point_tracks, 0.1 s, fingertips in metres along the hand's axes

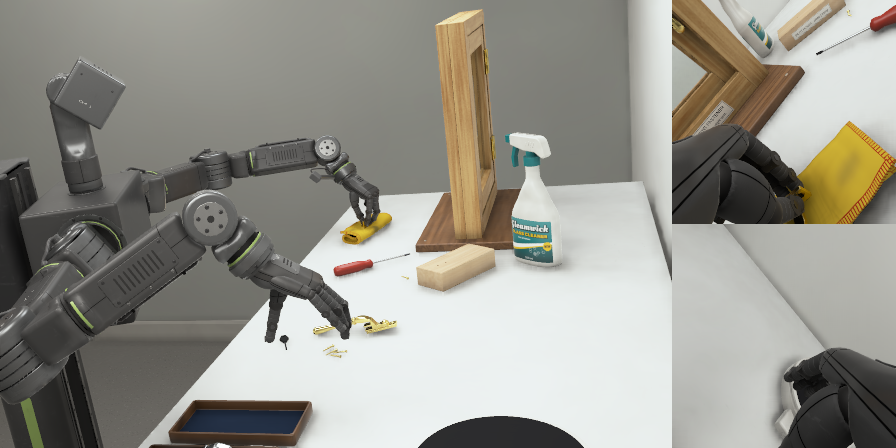R -39 142 1055, 13 95 29, 99 -13 -4, 81, tips 13 -10 103, 18 89 104, 3 90 105, -11 90 102, -24 88 86. L 76 -8 1985, 14 95 29, -84 -4 55, 0, tips 13 -31 104, 20 -43 106, 6 -44 105, -8 -36 47, -18 -35 43. Camera 1464, -13 -95 -29
0: (292.2, 244.9, 1.020)
1: (268.3, 334.6, 1.057)
2: (343.4, 325.4, 1.053)
3 thumb: (0.013, -0.010, 0.103)
4 index: (0.018, 0.089, 0.104)
5 middle: (0.003, 0.090, 0.105)
6 ring: (-0.011, 0.090, 0.102)
7 little: (-0.024, 0.088, 0.086)
10: (359.4, 173.3, 1.951)
11: (362.2, 219.6, 1.990)
12: (369.1, 219.9, 1.979)
13 thumb: (0.013, -0.031, 0.104)
14 index: (0.020, -0.043, 0.106)
15 middle: (0.006, -0.044, 0.105)
16 ring: (-0.008, -0.036, 0.047)
17 little: (-0.018, -0.035, 0.043)

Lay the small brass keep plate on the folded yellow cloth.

0: (292.2, 245.0, 1.020)
1: (268.3, 334.7, 1.057)
2: (343.4, 325.5, 1.053)
13 thumb: (0.014, -0.031, 0.104)
14 index: (0.020, -0.044, 0.105)
15 middle: (0.006, -0.046, 0.105)
16 ring: (-0.008, -0.035, 0.048)
17 little: (-0.018, -0.035, 0.044)
